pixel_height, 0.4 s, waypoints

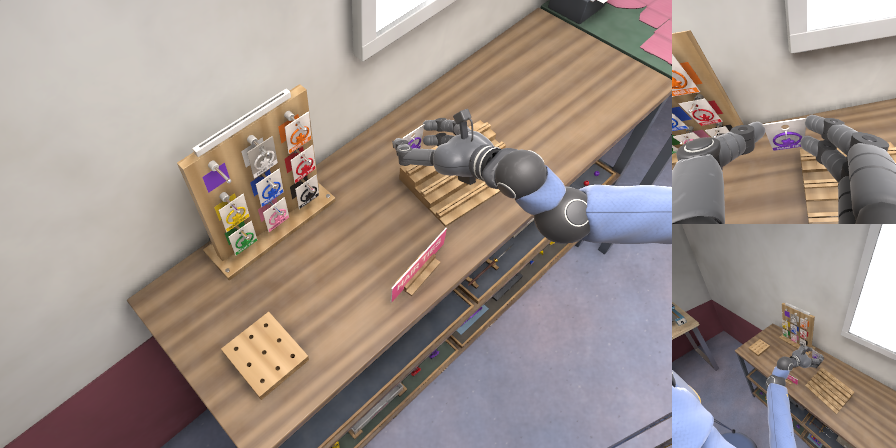R 114 849 749, -53 46 71, 84 17 51, 50, tips 0 -37 177, 15 37 178, -15 34 178. Base. Camera 1069, -4 83 55, 100 5 0

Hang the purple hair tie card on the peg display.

R349163255500497500486t500503499i500496499m500500500 B500500500
